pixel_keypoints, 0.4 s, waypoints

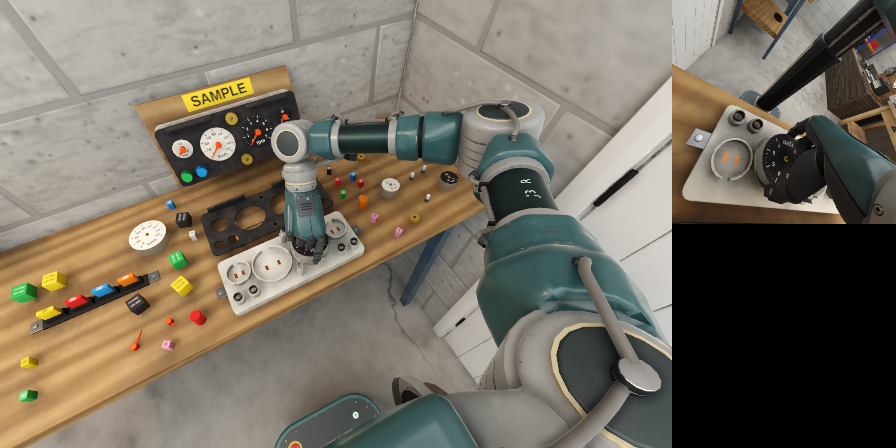R -54 36 651, -12 51 85, 24 85 -48, 50, tips 16 5 124, 15 94 126, 6 45 63, -10 43 56, -22 42 51. Base. Camera 599, 0 -57 -82

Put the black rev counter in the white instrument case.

R478475491472504487477537499t501513500i501487501m500500500r500500500l501500500 B500500500
